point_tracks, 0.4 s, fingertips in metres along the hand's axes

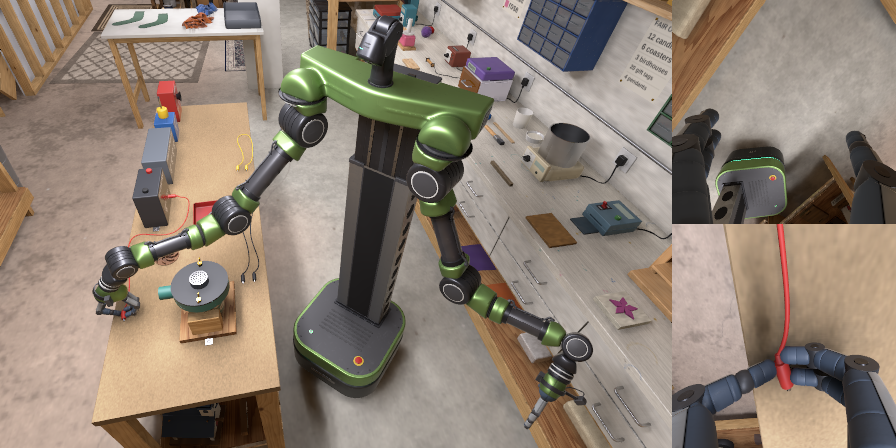R -684 294 1265, 2 75 66, 96 -20 20, 6, tips 0 -15 127, 12 5 130, -12 12 129. L 600 539 1162, -4 77 63, -66 46 -60, 126, tips 0 75 145, 12 -74 147, -12 -74 147. Base. Camera 1972, 5 -71 -70
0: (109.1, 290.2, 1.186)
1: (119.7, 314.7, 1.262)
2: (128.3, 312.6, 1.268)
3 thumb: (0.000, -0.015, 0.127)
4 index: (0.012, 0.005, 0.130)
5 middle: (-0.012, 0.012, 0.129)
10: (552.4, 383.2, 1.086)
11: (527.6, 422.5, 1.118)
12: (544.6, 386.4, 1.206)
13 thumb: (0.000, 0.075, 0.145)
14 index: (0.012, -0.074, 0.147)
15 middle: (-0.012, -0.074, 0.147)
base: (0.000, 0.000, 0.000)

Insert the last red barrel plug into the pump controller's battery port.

0: (108.3, 288.7, 1.181)
1: (120.3, 313.1, 1.259)
2: (126.9, 311.5, 1.263)
3 thumb: (0.000, -0.004, 0.121)
4 index: (0.012, -0.005, 0.124)
5 middle: (-0.012, 0.004, 0.125)
10: (552.4, 383.1, 1.086)
11: (527.6, 422.5, 1.118)
12: (544.6, 386.4, 1.206)
